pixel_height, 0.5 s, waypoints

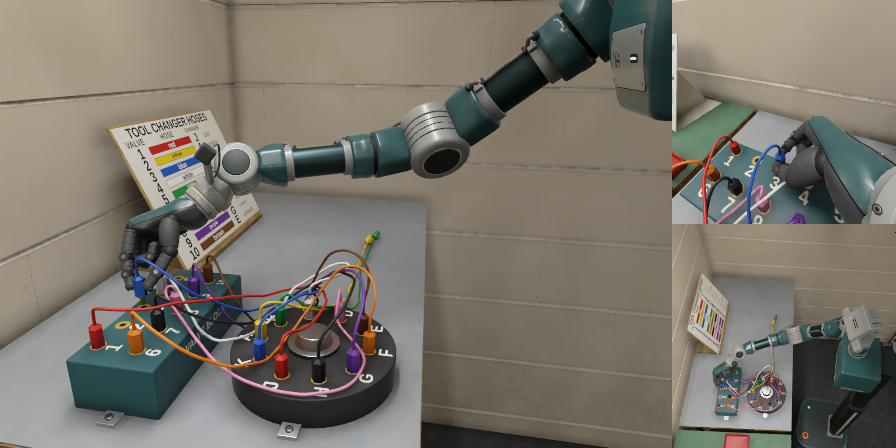R -277 295 609, -10 78 -61, -99 -6 8, 3, tips 17 35 124, 17 60 126, 6 45 63, -10 43 56, -22 42 51. Base. Camera 404, 0 32 95, 100 -1 0

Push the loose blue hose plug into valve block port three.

R141288098500500500497t500517494i503480493m500500500r500500500l500500500 B500500500
